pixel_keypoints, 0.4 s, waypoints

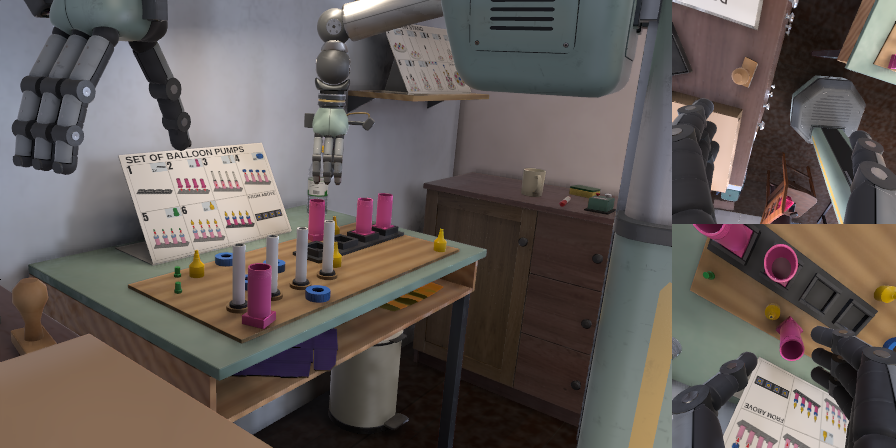R -17 -112 1324, -5 97 25, -6 25 -97, 53, tips 0 -36 144, 23 34 146, 0 35 146, -23 34 147. L -188 -72 518, -5 96 26, 47 -21 86, 126, tips 0 76 145, 23 -74 147, 0 -74 147, -23 -74 147. Base. Camera 398, 5 -96 -26

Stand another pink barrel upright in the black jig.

R483364498485439501475449497t500500500i500500500m500500500r500500500 L278158500 B500500500
